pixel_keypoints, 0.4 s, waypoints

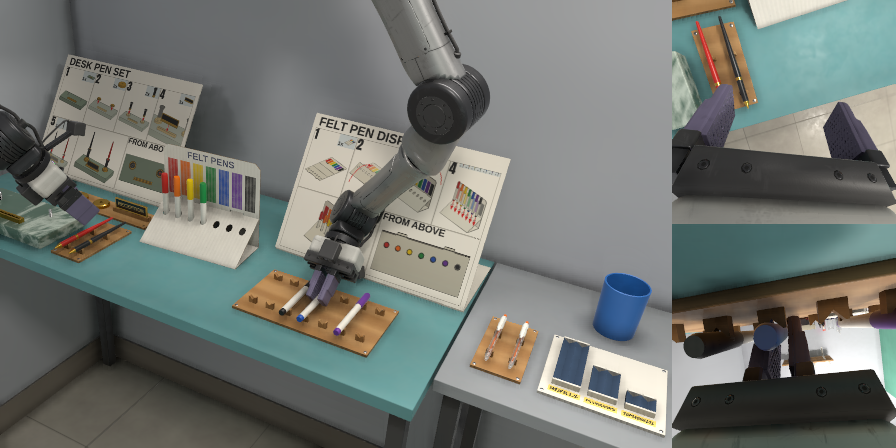R -32 131 1171, -39 86 -32, 89 27 -36, 12. L -474 -39 1169, 40 56 73, 64 40 -66, 94. Base. Camera 689, 7 -88 -46

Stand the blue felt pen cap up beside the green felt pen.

R501486479472573488482578491
